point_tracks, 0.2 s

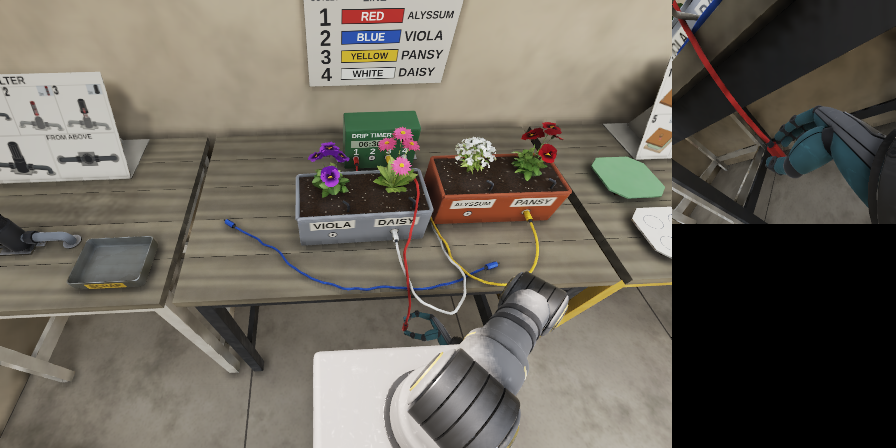R 198 282 880, -96 7 26, 12 -75 65, 24, tips 12 21 104, 20 58 106, 6 58 105. Base. Head -3 53. Camera 1557, 0 -60 -80
0: (452.4, 325.6, 0.848)
1: (406.7, 332.7, 0.865)
2: (406.3, 317.3, 0.894)
3: (0.012, 0.021, 0.104)
4: (0.020, 0.058, 0.106)
5: (0.006, 0.058, 0.105)
base: (0.000, 0.000, 0.000)
head: (-0.050, 0.932)

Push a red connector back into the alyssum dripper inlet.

0: (451.6, 325.9, 0.849)
1: (405.9, 331.2, 0.869)
2: (405.6, 319.2, 0.892)
3: (0.012, 0.026, 0.104)
4: (0.020, 0.052, 0.105)
5: (0.006, 0.054, 0.105)
